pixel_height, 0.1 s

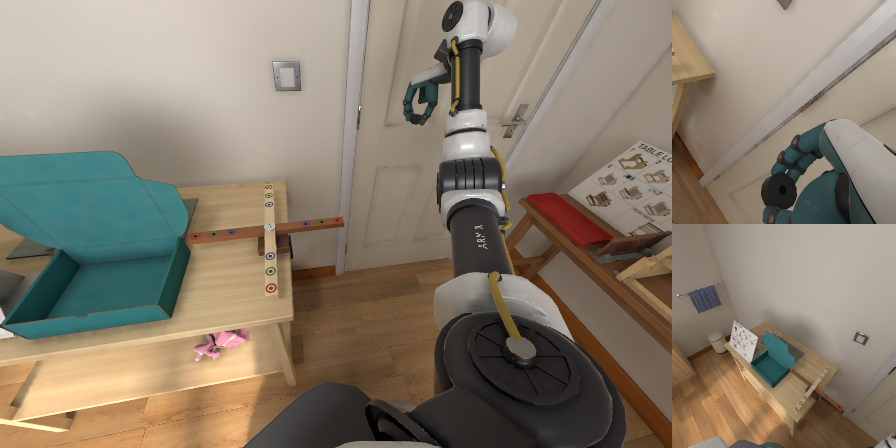R 225 255 673, 0 100 0, -57 0 82, 24, tips 14 26 124, 23 66 125, 6 65 125, -10 43 56, -22 42 51. Base. Head -40 42. Camera 622, 2 70 71, 100 -3 0

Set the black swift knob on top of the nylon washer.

R398129335500482501485t503526491i498483494m500487495r500500500l501500500 B500500500
